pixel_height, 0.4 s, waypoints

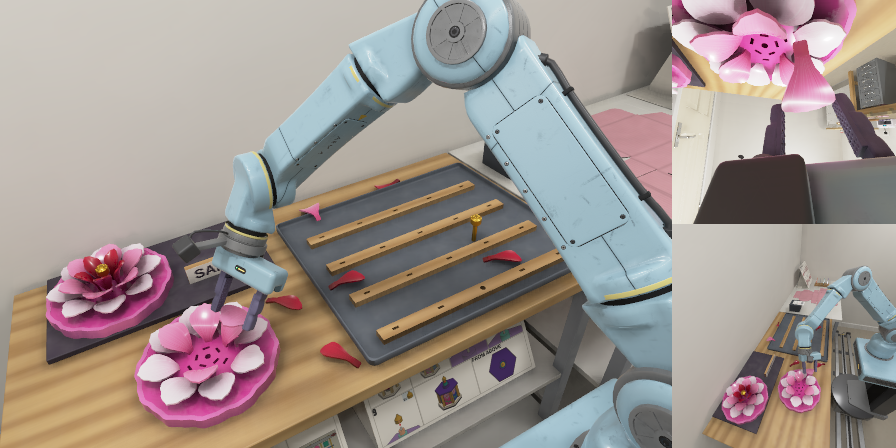R -205 488 488, -41 81 -42, 84 14 -53, 49. Base. Camera 615, -5 59 81, 100 8 0

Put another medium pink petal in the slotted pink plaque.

R170324107478522502492 B500500500
